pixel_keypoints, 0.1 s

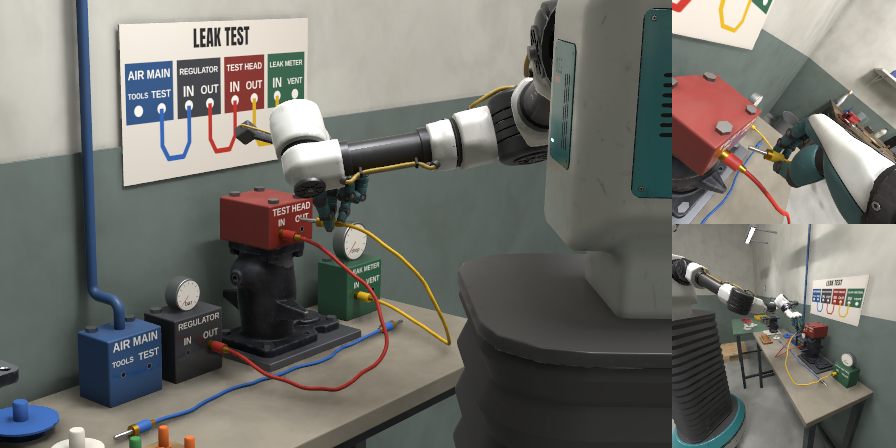R -4 -8 1698, 6 87 48, 48 -45 76, 7, tips 14 34 124, 25 56 126, 7 57 125, -10 43 56, -22 42 51. Base. Camera 1411, 1 -97 -22

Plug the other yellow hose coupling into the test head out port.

R497389510496502504505496501t507548472i492473485m498476486r500499500l501500500 B500500500
